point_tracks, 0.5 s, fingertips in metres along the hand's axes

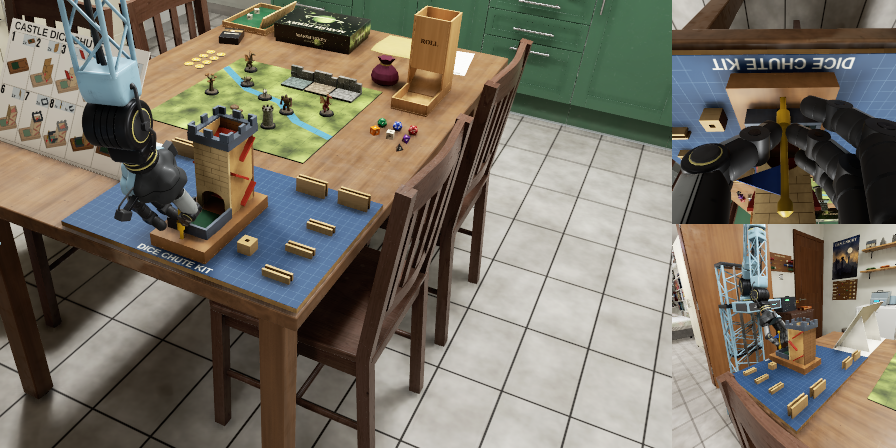R -302 -19 1326, 15 50 85, -87 -34 35, 1, tips 0 -14 177, 30 24 178, 0 11 178, -30 24 178. Base. Camera 855, 5 -82 -57
0: (153.9, 178.1, 1.224)
1: (181.5, 215.1, 1.322)
2: (172.6, 211.4, 1.330)
3 thumb: (0.000, -0.014, 0.177)
4 index: (0.030, 0.024, 0.178)
5 middle: (0.000, 0.011, 0.178)
6 ring: (-0.030, 0.024, 0.178)
base: (0.000, 0.000, 0.000)

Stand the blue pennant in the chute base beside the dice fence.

0: (154.9, 184.5, 1.232)
1: (181.9, 220.7, 1.330)
2: (173.7, 217.2, 1.337)
3 thumb: (0.000, -0.012, 0.175)
5 middle: (0.000, 0.005, 0.175)
